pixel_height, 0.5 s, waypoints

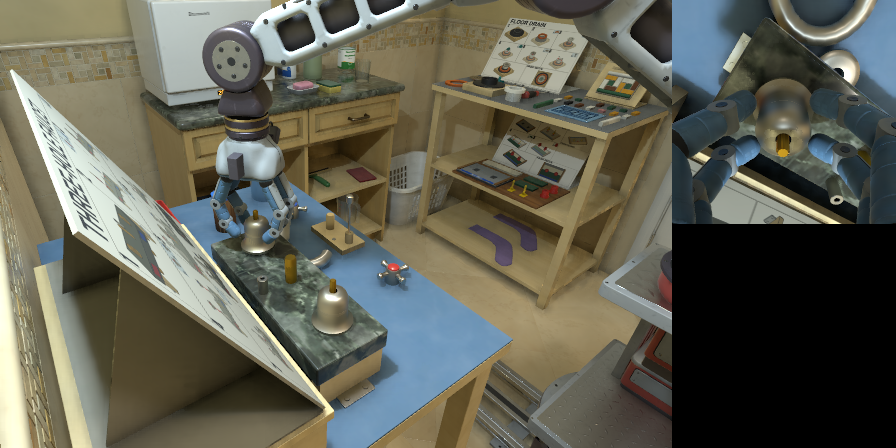R -115 351 563, 1 100 0, 96 -1 -27, 36, tips 19 -26 146, 18 26 146, -18 26 146, -18 -27 146. Base. Camera 467, 1 52 85, 100 -3 0

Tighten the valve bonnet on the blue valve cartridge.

R255225116500502500481t500512500i500492500m500489500r500511500 B500500500
